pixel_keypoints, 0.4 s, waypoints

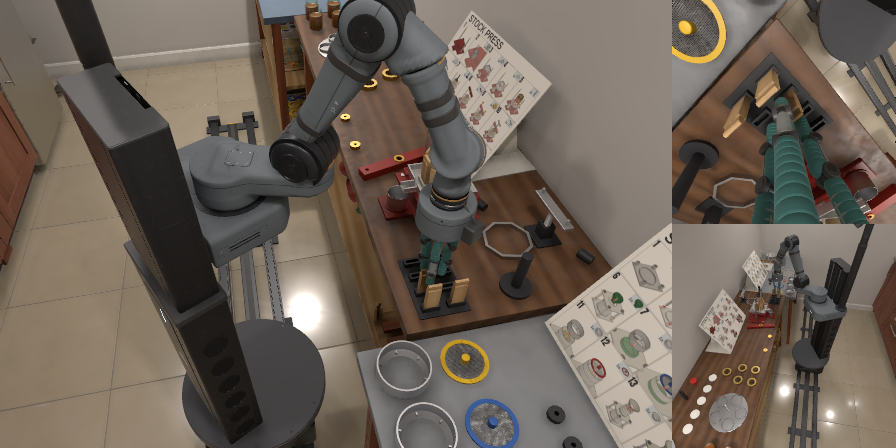R 194 94 976, 1 70 72, -98 15 -14, 26. Base. Camera 1648, -1 -69 -72

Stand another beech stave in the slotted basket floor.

R603510504598569502590572506 B500500500
